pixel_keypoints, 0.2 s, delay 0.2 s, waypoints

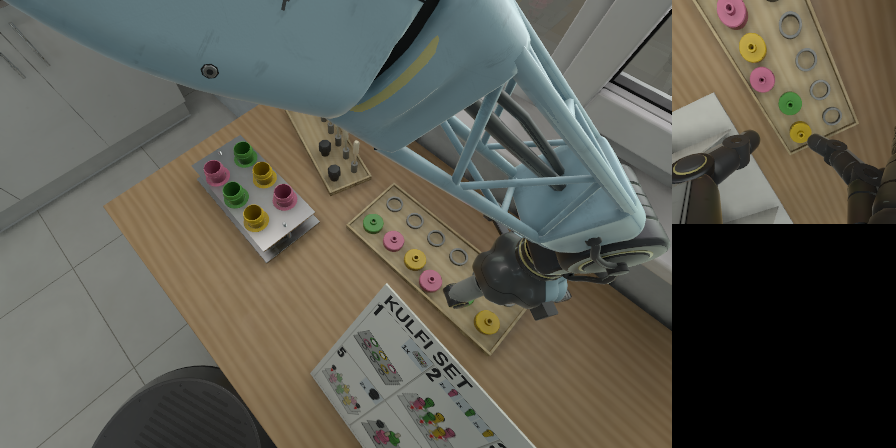R 248 118 566, 1 44 90, 98 -20 8, 58, tips 0 -42 176, 30 125 157, 0 39 178, -30 123 159. Base. Camera 689, -2 -44 -90

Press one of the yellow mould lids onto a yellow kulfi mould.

R694611588638639575683632567t500500500i500500500m500500500r500502499
